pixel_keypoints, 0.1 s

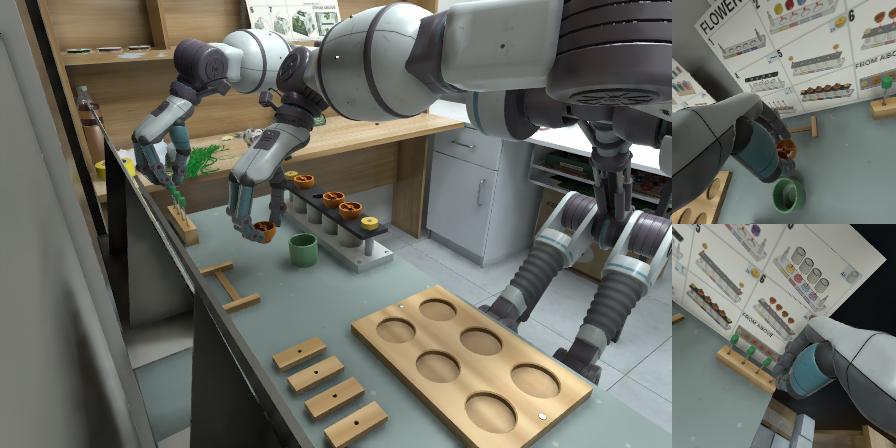R -353 -95 887, 1 89 45, -78 29 -55, 0, tips 22 44 153, 33 63 155, 9 66 155. L -124 0 716, 1 89 45, 55 -38 74, 34, tips 22 -31 153, 33 -85 154, 9 -85 154. Camera 408, -2 -89 -45

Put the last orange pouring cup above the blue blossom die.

R322348501t500509498i499497498m500496498 L433363524446457514431470530t501492499i499504499m500504499
